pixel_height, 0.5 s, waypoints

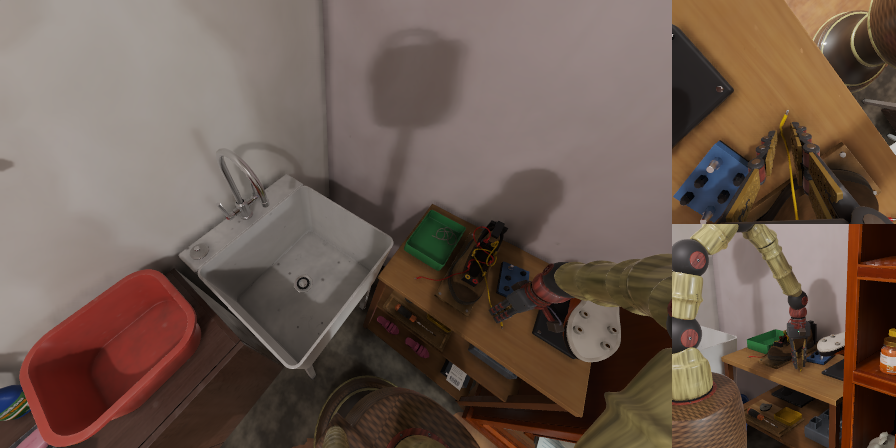R 539 811 225, 1 100 0, -97 1 -24, 22. Base. Head 39 54. Camera 841, 0 81 59, 100 0 0

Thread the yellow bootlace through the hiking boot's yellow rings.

R500314018501499500500 B500500500 E500500
